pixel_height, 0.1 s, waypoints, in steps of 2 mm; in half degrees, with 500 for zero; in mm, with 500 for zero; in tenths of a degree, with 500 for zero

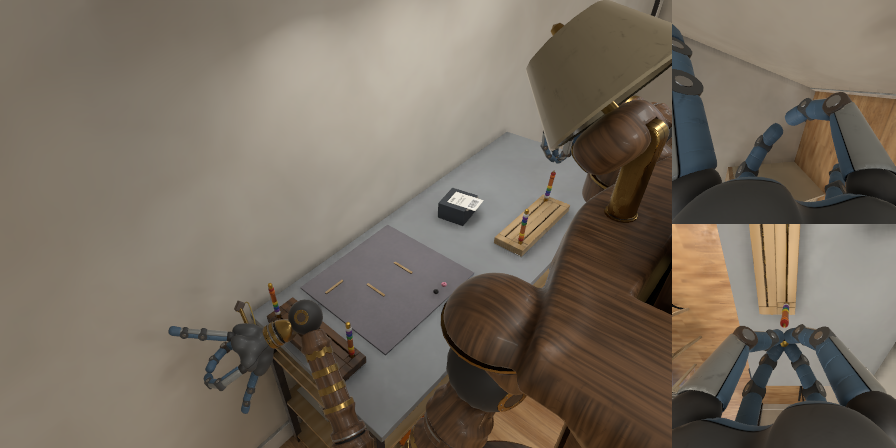R 710 953 1453, 0 100 0, 3 0 100, 7, tips 0 -13 178, 14 0 178, 0 14 178, -13 0 178. L -410 957 637, -89 36 -26, -16 28 95, 12, tips 0 16 163, 144 0 159, 0 -16 163, -143 0 160. Base. Camera 2023, -6 63 77, 100 10 0

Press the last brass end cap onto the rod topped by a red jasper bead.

R555161525500500500493t499518488i473498481m502474482r528503480 L205374533500500500500t500500500i502500499m500500499r496500496 B500500500
